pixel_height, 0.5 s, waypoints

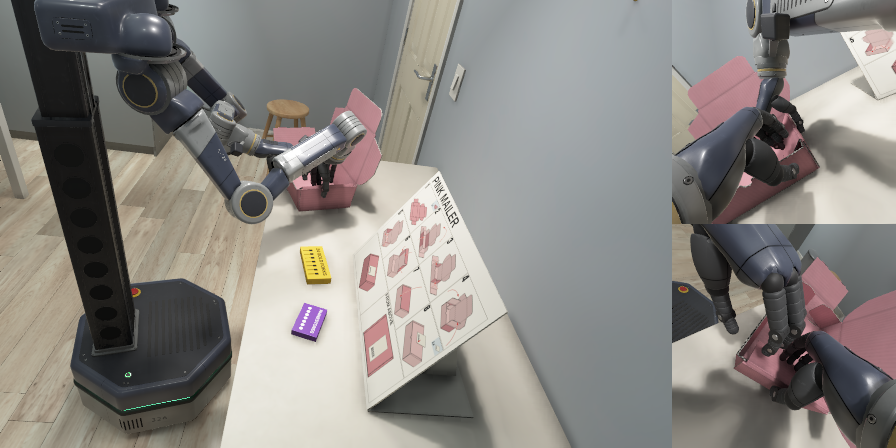R 43 601 1042, 5 99 -11, -36 12 92, 45, tips 15 19 124, 21 78 125, 4 80 125, -13 74 122, -28 74 109. L -32 571 1023, 50 87 -3, -85 48 -22, 44, tips 15 -17 125, 21 -76 125, 4 -77 125, -12 -77 122, -28 -79 109. Base. Camera 660, 8 56 82, 99 -15 0

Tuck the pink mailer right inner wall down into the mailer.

R319192049497500500485t500506499i500495500m500495500r500500500l500500500 L295183081500500500500t500500500i500500500m500500500r500500500l500500500 B500500500
